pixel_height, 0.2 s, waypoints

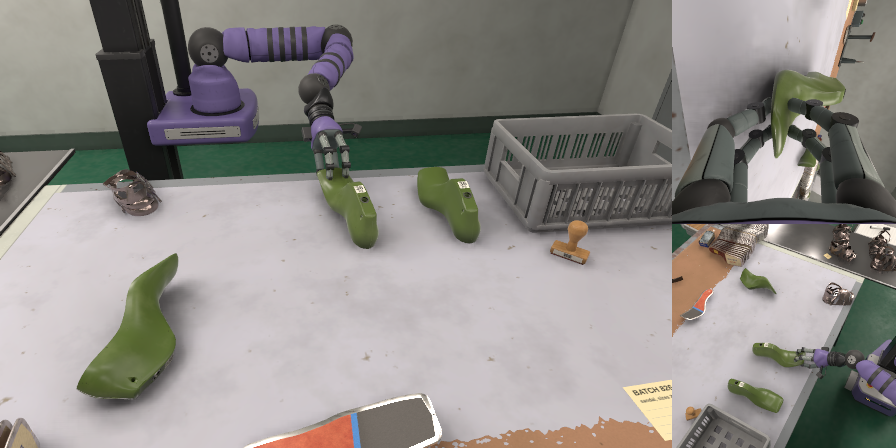R -2 482 894, 21 50 -84, 22 -86 -46, 11, tips 18 -16 147, 18 12 144, -18 10 145, -18 -16 147. Camera 528, 0 56 83, 100 0 0

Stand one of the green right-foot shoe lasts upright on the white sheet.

R335177042511502504489t500506498i500493498m500490496r500511496
